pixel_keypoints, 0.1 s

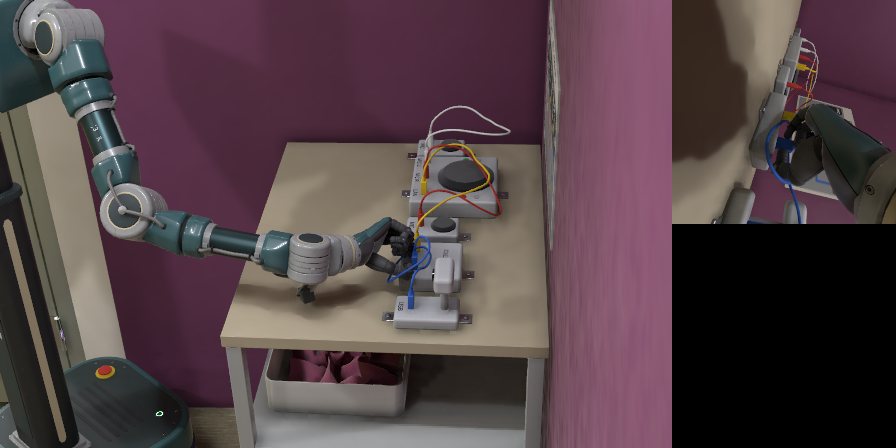R 146 68 1985, 93 35 12, 15 -64 75, 8, tips 18 30 105, 18 64 106, 7 43 72, -10 40 63, -21 39 57. Base. Camera 1981, -6 -84 -54

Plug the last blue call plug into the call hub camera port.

R517521500579564499581546501t500500501i499500501m500500497r500500498l501500498
